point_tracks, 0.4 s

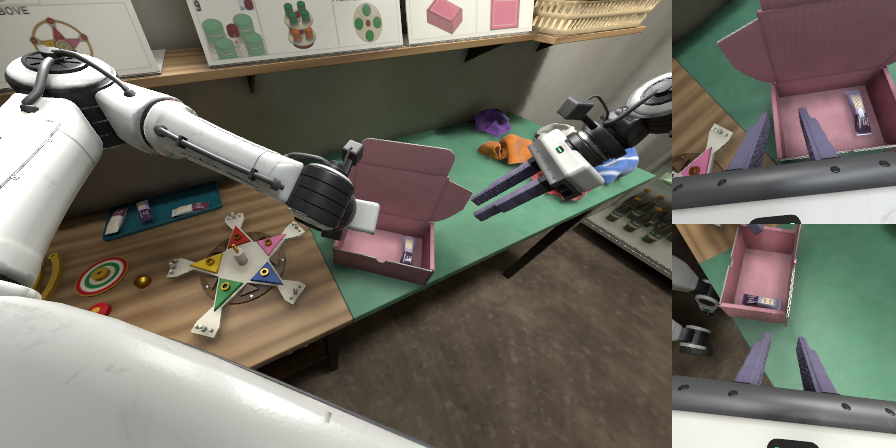R 313 -38 485, -50 48 72, 28 -70 65, 40. L 27 -6 507, 17 9 98, 96 21 -19, 46. Base. Head 18 49. Camera 1280, 0 -66 -75
0: (545.3, 169.6, 0.398)
1: (481.9, 215.0, 0.465)
2: (477.9, 196.8, 0.504)
10: (338.8, 213.1, 0.389)
11: (361.2, 223.2, 0.500)
12: (333.0, 217.3, 0.513)
base: (0.000, 0.000, 0.000)
head: (0.321, 0.848)

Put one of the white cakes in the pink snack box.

0: (545.3, 169.4, 0.397)
1: (482.0, 214.8, 0.465)
2: (477.9, 196.7, 0.504)
10: (288.6, 203.1, 0.407)
11: (319.1, 214.0, 0.521)
12: (292.2, 209.8, 0.530)
